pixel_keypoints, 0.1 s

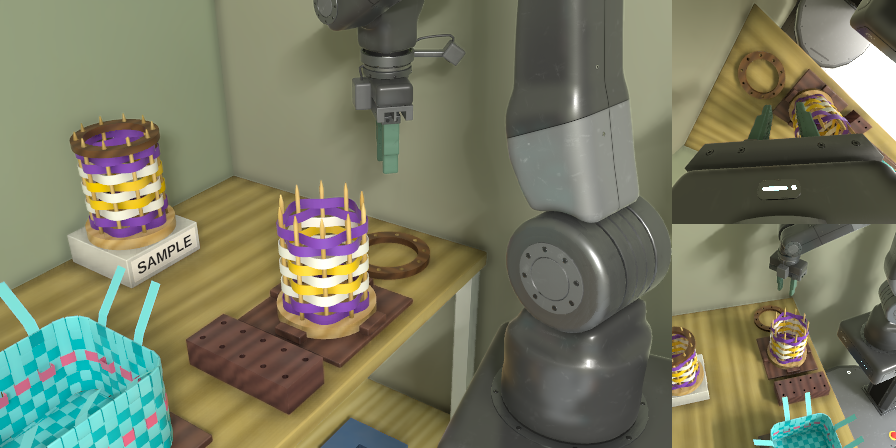R 71 -91 1049, 3 88 47, 12 46 -88, 34. Camera 613, -4 -88 -47

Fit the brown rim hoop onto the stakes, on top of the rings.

R557329527551437525562461526
